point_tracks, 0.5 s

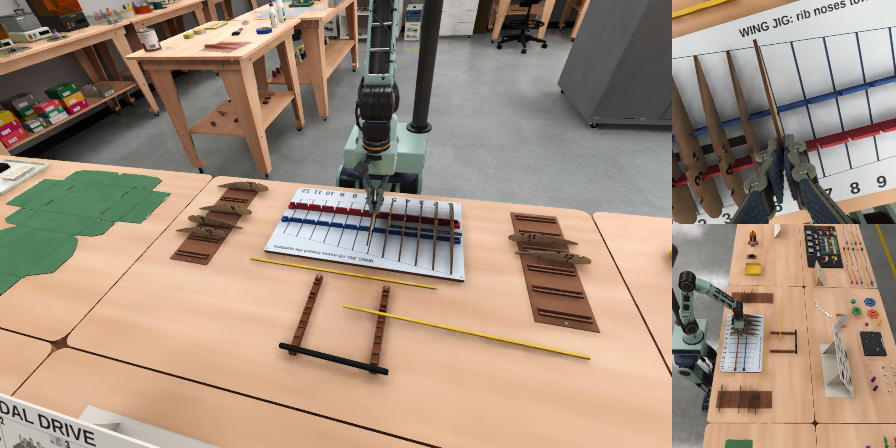R 107 -50 845, 7 73 68, -97 -12 23, 3. Base. Camera 611, -7 -73 -68
0: (374.8, 167.3, 0.763)
1: (378.2, 205.1, 0.842)
2: (369.8, 204.2, 0.847)
base: (0.000, 0.000, 0.000)

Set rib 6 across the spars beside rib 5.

0: (374.7, 178.0, 0.786)
1: (377.5, 213.7, 0.865)
2: (370.4, 212.9, 0.870)
